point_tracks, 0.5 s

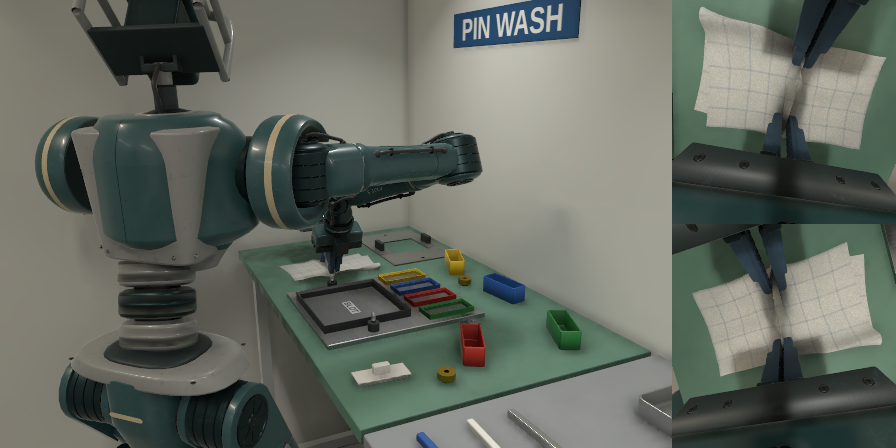R -5 106 1359, -8 80 60, 96 -11 27, 3. L -27 85 1440, 12 99 6, -95 13 -28, 8. Base. Camera 484, -4 -96 -27
0: (336.7, 227.8, 1.287)
1: (328.4, 267.4, 1.356)
2: (337.3, 266.1, 1.362)
10: (319.1, 209.8, 1.433)
11: (319.4, 256.9, 1.436)
12: (330.0, 255.3, 1.444)
base: (0.000, 0.000, 0.000)

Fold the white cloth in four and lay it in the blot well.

0: (337.1, 221.7, 1.283)
1: (328.4, 262.1, 1.351)
2: (338.1, 260.8, 1.357)
10: (318.5, 204.5, 1.430)
11: (319.4, 251.6, 1.433)
12: (328.7, 250.2, 1.440)
